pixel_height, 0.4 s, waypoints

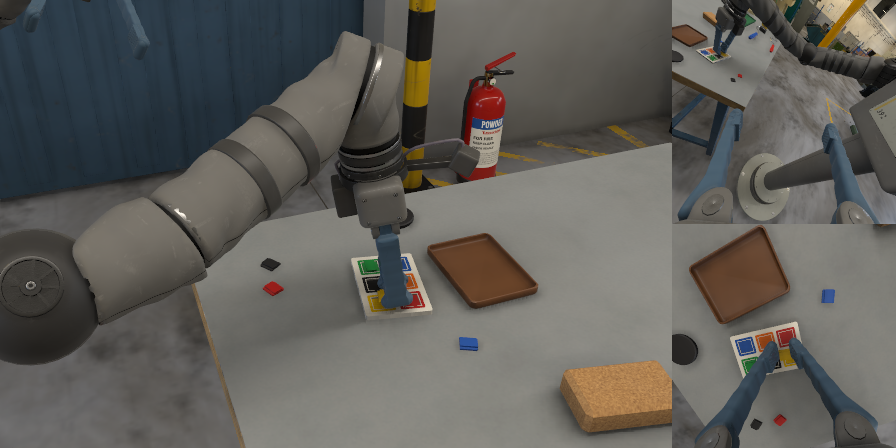R 67 495 614, 18 98 2, 7 0 -100, 17. L -325 296 896, 20 41 -89, -84 -40 -38, 124. Camera 516, 0 56 83, 100 0 0

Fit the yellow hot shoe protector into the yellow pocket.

R390283029500495500498 L088032220
